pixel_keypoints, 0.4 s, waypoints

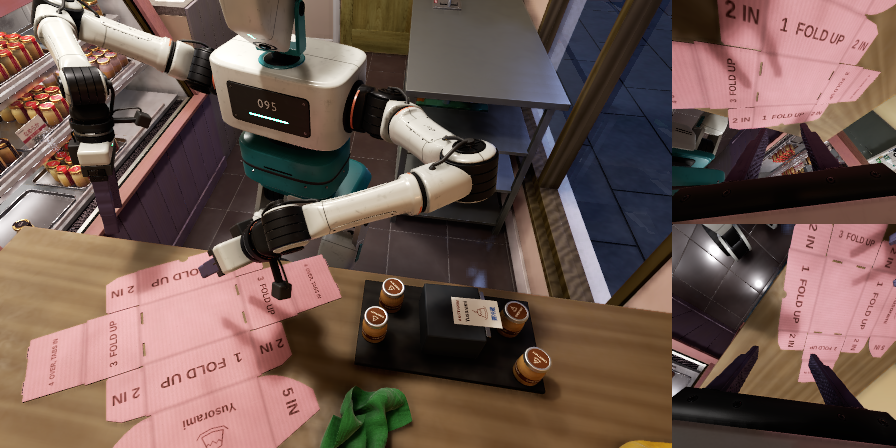R -458 -20 825, -10 84 53, 36 53 -77, 90. L -224 78 780, -59 27 76, -69 32 -65, 58. Base. Camera 767, 1 -69 -73

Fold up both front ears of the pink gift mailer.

R268415507283477504270518496 L414544501379580512408563497 B500500500
